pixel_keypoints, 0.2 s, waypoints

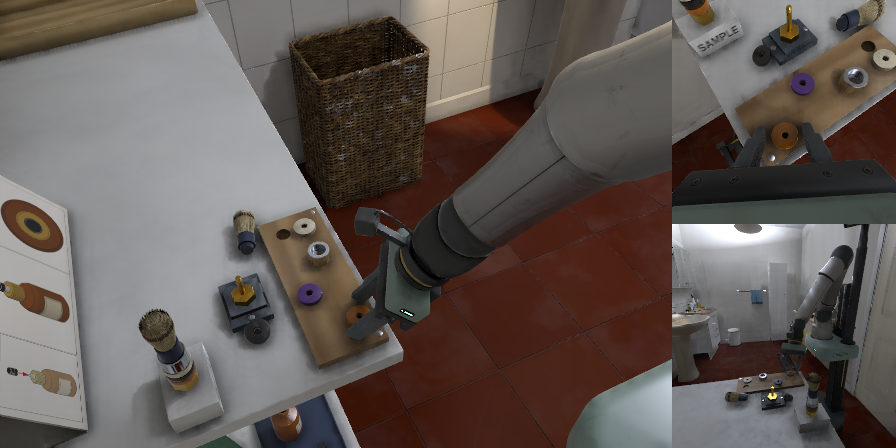R 32 117 721, -51 54 67, 12 -72 68, 48. Camera 636, -6 -69 -73

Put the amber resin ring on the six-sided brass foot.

R577567501522643522523618484
